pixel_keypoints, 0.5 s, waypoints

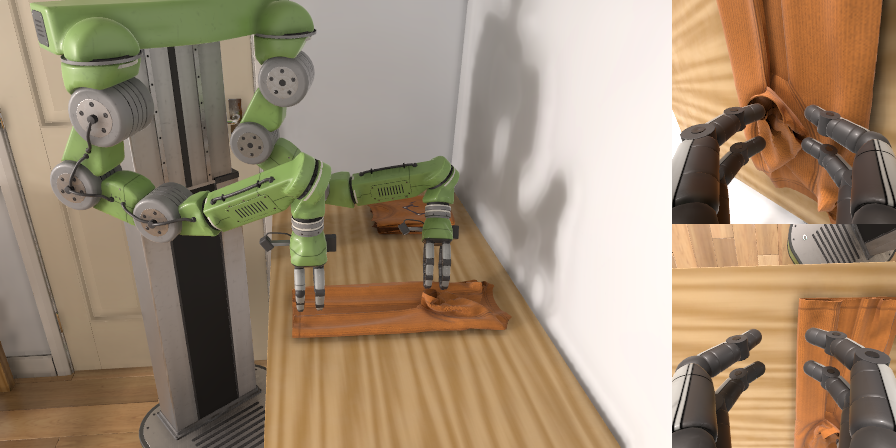R -53 143 1115, 0 89 46, -8 -46 88, 41, tips 18 -28 147, 18 28 146, -18 28 146, -18 -28 146. L 230 135 1295, -5 99 -13, 9 14 99, 37, tips 19 27 146, 18 -26 146, -18 -26 146, -18 27 146. Base. Camera 1554, 0 -89 -46

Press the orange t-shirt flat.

R471527500473618502472594498t500500500i500501500m500500500r500500500 L603480465600555486604561491t500499500i500500500m500501500r500499500 B500500500
